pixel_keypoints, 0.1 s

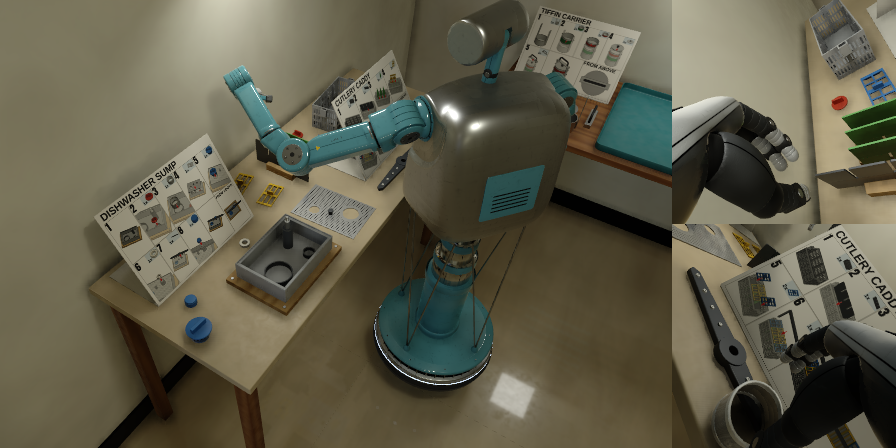R 344 -313 1929, -24 60 77, -97 -19 -16, 92, tips 15 -6 125, 24 100 125, 7 100 126. L -257 -339 1751, -4 70 71, -8 71 -70, 23, tips 15 -28 125, 24 -66 125, 7 -66 125. Base. Camera 1241, 4 -70 -71

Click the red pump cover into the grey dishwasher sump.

R608329504608373503582363504t500500500i500500499m500500500 L417292500t500500500i500499500m500500500 B500500500
